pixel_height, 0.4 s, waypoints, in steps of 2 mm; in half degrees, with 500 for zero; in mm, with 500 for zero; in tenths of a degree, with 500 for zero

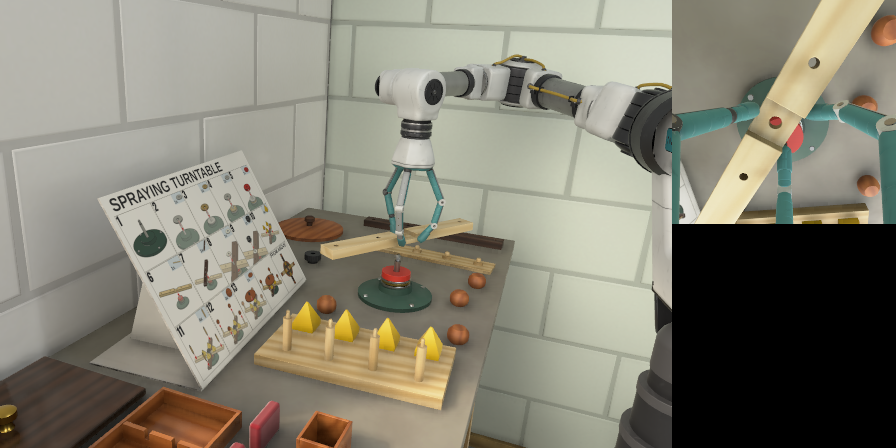R 161 355 1051, 0 100 0, 58 0 -81, 48, tips 0 -33 200, 25 15 199, -24 15 199. Base. Camera 1270, 2 30 95, 100 -5 0

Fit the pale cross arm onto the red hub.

R402242459500483500485t500511498i497494499m502493499 B500500500
